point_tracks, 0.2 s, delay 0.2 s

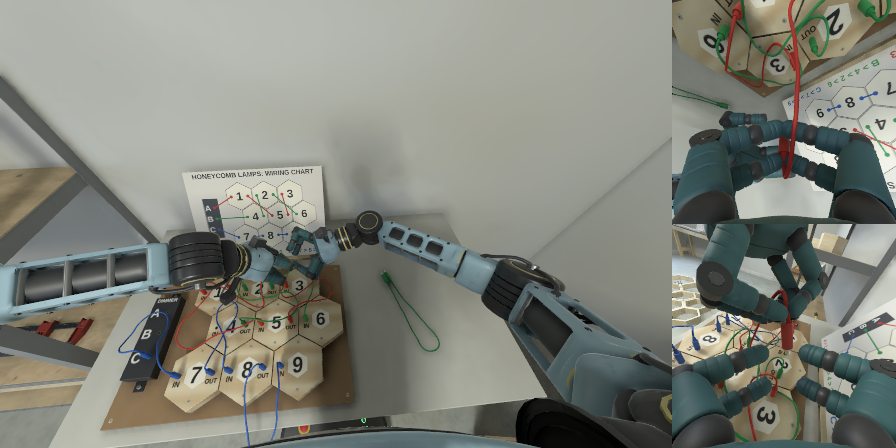R -120 92 566, -93 37 6, -31 -85 44, 25, tips 19 -20 109, 19 21 109, -19 20 109, -19 -20 109. L -139 91 537, 30 18 94, -84 -43 35, 0, tips 19 4 110, 19 -6 110, -19 -8 109, -19 9 109. Base. Head -5 48. Camera 672, 0 -67 -74
0: (331.6, 242.0, 0.559)
1: (289.6, 267.5, 0.556)
2: (285.8, 251.3, 0.576)
3: (0.019, -0.020, 0.109)
4: (0.019, 0.021, 0.109)
5: (-0.019, 0.020, 0.109)
6: (-0.019, -0.020, 0.109)
10: (243.0, 259.7, 0.425)
11: (274.1, 258.9, 0.541)
12: (280.3, 262.9, 0.534)
13: (0.019, 0.004, 0.110)
14: (0.019, -0.006, 0.110)
15: (-0.019, -0.008, 0.109)
16: (-0.019, 0.009, 0.109)
base: (0.000, 0.000, 0.000)
head: (-0.087, 0.837)

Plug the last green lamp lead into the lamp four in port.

0: (363.1, 232.6, 0.563)
1: (324.8, 260.9, 0.575)
2: (318.4, 245.3, 0.589)
4: (0.019, 0.020, 0.109)
5: (-0.019, 0.019, 0.109)
6: (-0.019, -0.019, 0.109)
10: (182.6, 260.4, 0.411)
11: (225.2, 265.6, 0.525)
12: (230.7, 270.1, 0.518)
13: (0.019, -0.001, 0.105)
14: (0.019, 0.003, 0.103)
15: (-0.019, -0.001, 0.103)
16: (-0.019, 0.001, 0.103)
